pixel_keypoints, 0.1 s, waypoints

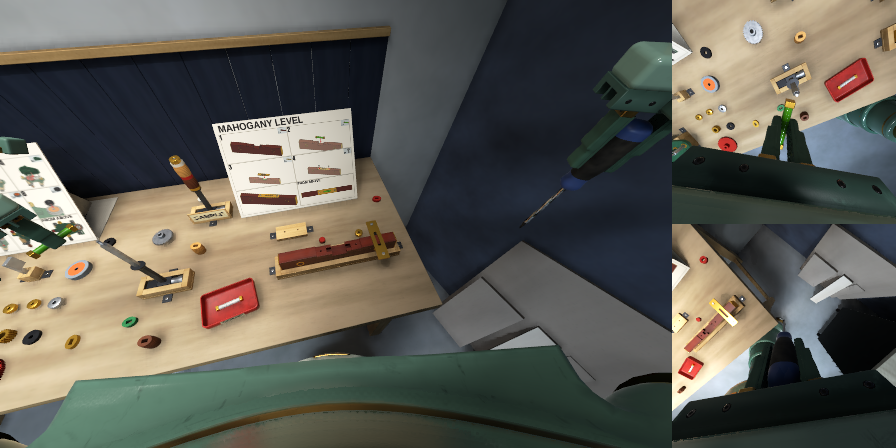R 353 -88 304, 2 58 82, 97 19 -16, 29. L -501 26 392, -1 57 82, 90 37 -24, 10. Base. Head -4 54. Camera 628, 0 -58 -81

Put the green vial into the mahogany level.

R868242499749400492765403507 L208434546282510534275501535 B500499500 E500500
